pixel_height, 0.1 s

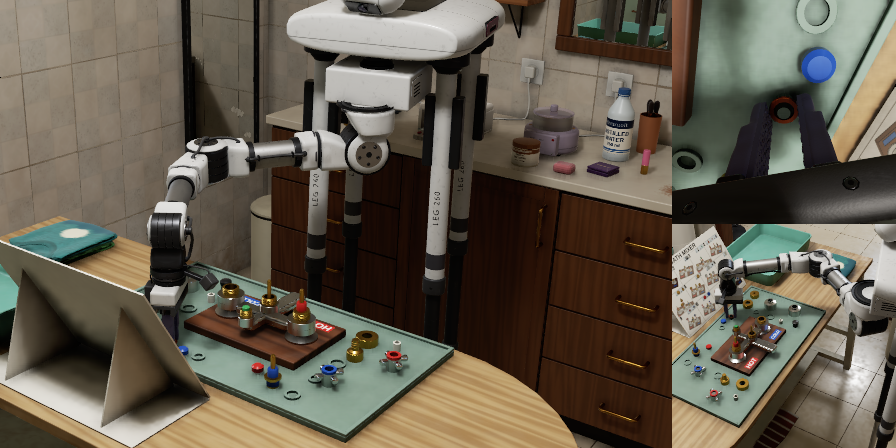R -293 902 1674, 0 100 0, -8 0 -100, 22. Base. Camera 935, 1 36 93, 100 -3 0

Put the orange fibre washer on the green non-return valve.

R171332043500500500488
